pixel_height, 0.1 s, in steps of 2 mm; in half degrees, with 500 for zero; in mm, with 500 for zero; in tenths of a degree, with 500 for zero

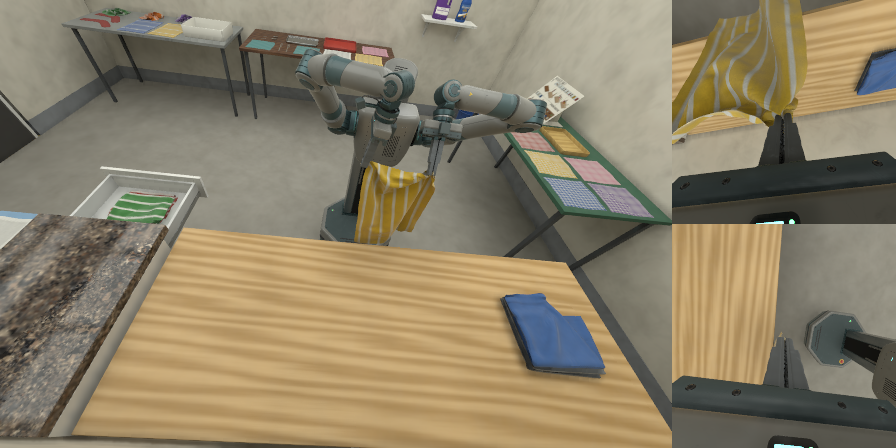R 156 519 703, -14 99 2, 10 0 100, 2. L 394 525 690, -6 76 -64, 100 0 -10, 3. Base. Camera 1752, 8 77 63, 99 -11 0

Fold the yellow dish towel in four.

R363162616500500500501 L430171614500500500497 B500499500
